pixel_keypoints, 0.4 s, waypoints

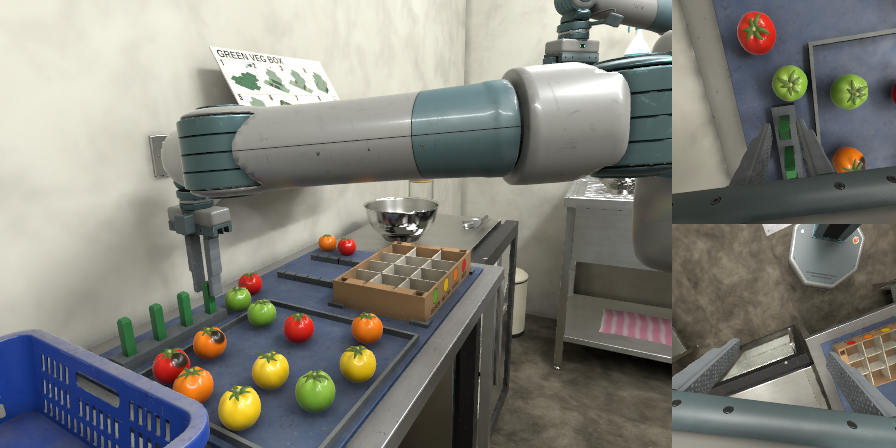R 548 -256 1012, 5 97 24, -89 15 -43, 128. L -260 128 865, 5 97 25, 85 9 -52, 36. Base. Camera 405, -5 -97 -24

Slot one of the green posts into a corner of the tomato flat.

L363507499375594511368591489 B501500500
